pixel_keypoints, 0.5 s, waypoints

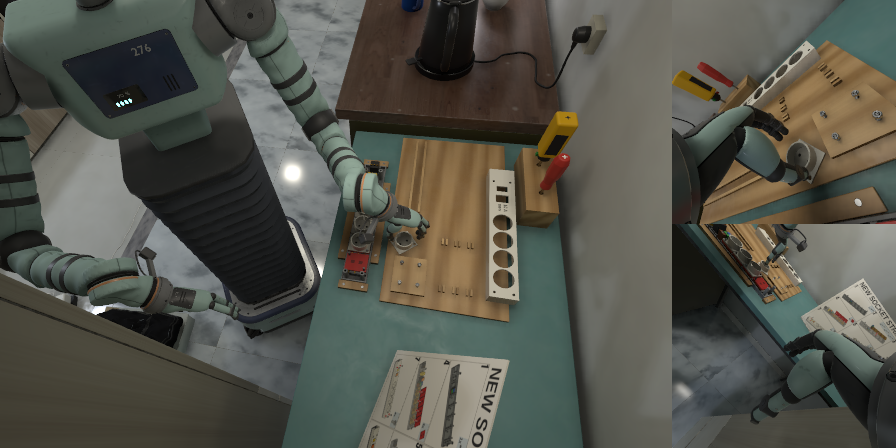R -254 177 750, 10 50 86, 99 4 -13, 81, tips 13 -10 103, 18 89 104, 3 90 105. L 163 28 854, 9 50 86, -99 10 5, 51, tips 13 -7 105, 17 -71 105, 4 -71 106. Base. Camera 819, -9 -50 -86

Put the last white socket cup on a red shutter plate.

R350597500t500500500 L570482531551525527583519527t500500500i500500500m500500500 B500500500
